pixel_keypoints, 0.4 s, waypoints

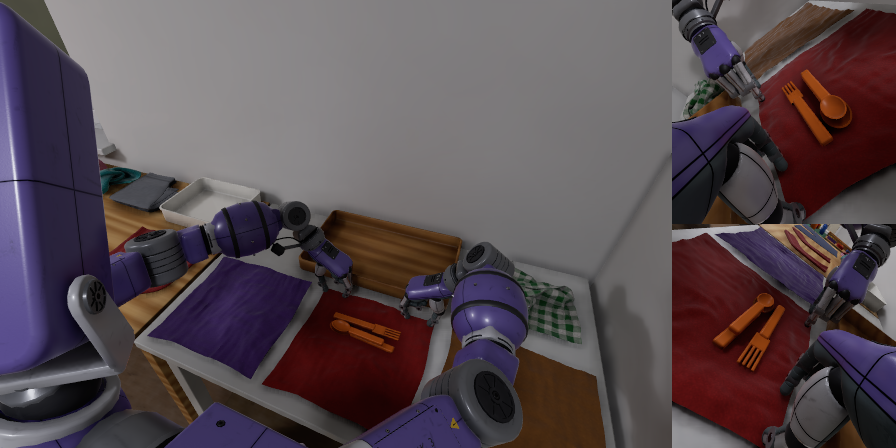R 190 216 804, 2 79 61, -91 -24 33, 23, tips 15 20 124, 16 73 125, 6 44 74, -10 40 66. L -2 167 877, 4 79 61, -91 -22 34, 23, tips 15 -20 124, 15 -73 125, 6 -43 74, -10 -40 66. Base. Camera 1468, -3 -79 -61

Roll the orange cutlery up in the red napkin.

R588587502591645502570634504i500500500m500500500r501500500 L495547504492597501505602504t500500500i500500500m500500500r500500500 B500500500
